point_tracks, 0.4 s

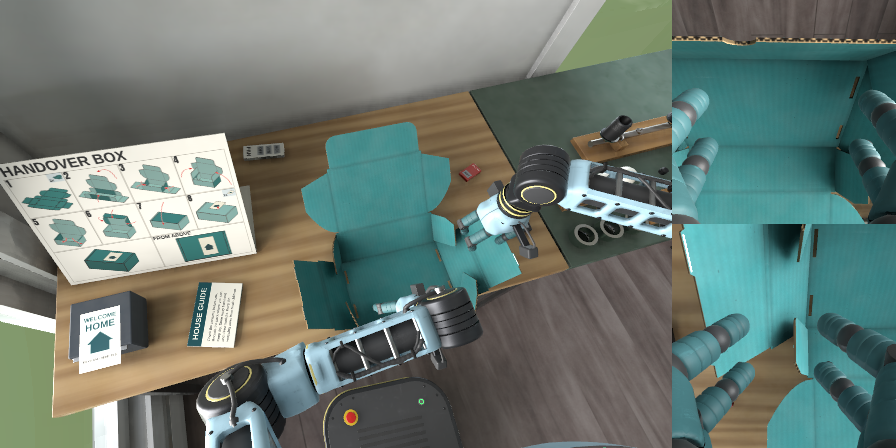R 293 21 728, -2 41 91, -97 23 -12, 41, tips 19 -29 131, 19 29 131, -19 29 131, -19 -29 131. L 139 169 721, -9 18 98, -97 22 -13, 93, tips 18 54 131, 19 -55 131, -19 -55 131, -19 55 131. Base. Camera 1607, 2 -42 -91
0: (509.0, 206.6, 0.619)
1: (495.8, 230.1, 0.732)
2: (467.6, 237.2, 0.724)
3: (0.019, -0.029, 0.131)
4: (0.019, 0.029, 0.131)
5: (-0.019, 0.029, 0.131)
6: (-0.019, -0.029, 0.131)
10: (425.9, 311.9, 0.603)
11: (378.2, 315.9, 0.713)
12: (431.9, 301.5, 0.728)
13: (0.018, 0.054, 0.131)
14: (0.019, -0.055, 0.131)
15: (-0.019, -0.055, 0.131)
16: (-0.019, 0.055, 0.131)
base: (0.000, 0.000, 0.000)

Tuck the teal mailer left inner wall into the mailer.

0: (504.4, 205.0, 0.622)
1: (492.0, 229.0, 0.735)
2: (463.8, 236.2, 0.727)
6: (-0.019, -0.029, 0.132)
10: (438.8, 359.7, 0.589)
11: (385.4, 343.9, 0.700)
12: (439.8, 328.4, 0.715)
14: (0.019, -0.054, 0.131)
15: (-0.019, -0.054, 0.131)
